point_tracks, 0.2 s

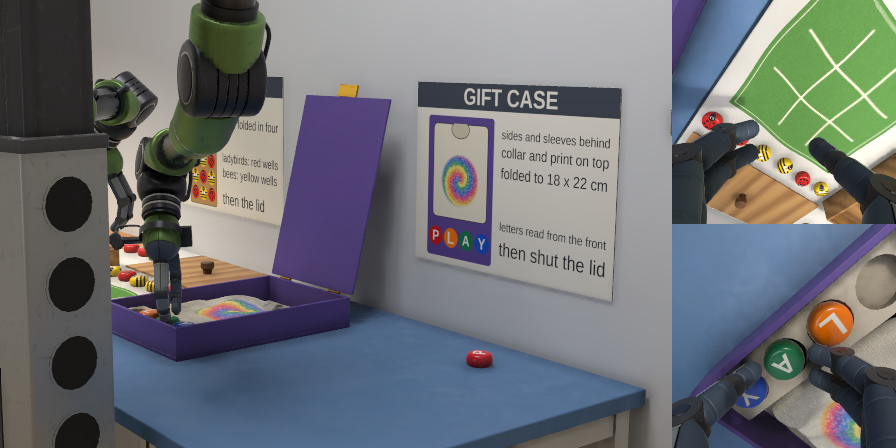R -265 136 1667, 3 98 20, -6 -20 98, 41, tips 0 -29 146, 12 29 147, -12 28 146. L -422 -6 1925, 1 96 28, -95 -7 29, 43, tips 0 30 145, 12 -30 147, -12 -29 147. Base. Camera 454, 0 -99 -16
0: (160.8, 234.8, 1.643)
1: (163.9, 315.1, 1.638)
2: (167.8, 304.2, 1.697)
3: (0.000, -0.029, 0.146)
4: (0.012, 0.029, 0.147)
5: (-0.012, 0.028, 0.146)
10: (96.8, 154.9, 1.892)
11: (86.4, 218.6, 1.935)
12: (117.4, 221.0, 1.916)
13: (0.000, 0.030, 0.145)
14: (0.012, -0.030, 0.147)
15: (-0.012, -0.029, 0.147)
base: (0.000, 0.000, 0.000)

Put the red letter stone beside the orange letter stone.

0: (161.1, 232.5, 1.641)
1: (163.6, 312.9, 1.637)
2: (167.5, 301.6, 1.696)
3: (0.000, -0.030, 0.146)
10: (96.8, 154.9, 1.892)
11: (86.5, 218.6, 1.935)
12: (117.4, 221.0, 1.916)
15: (-0.012, -0.030, 0.147)
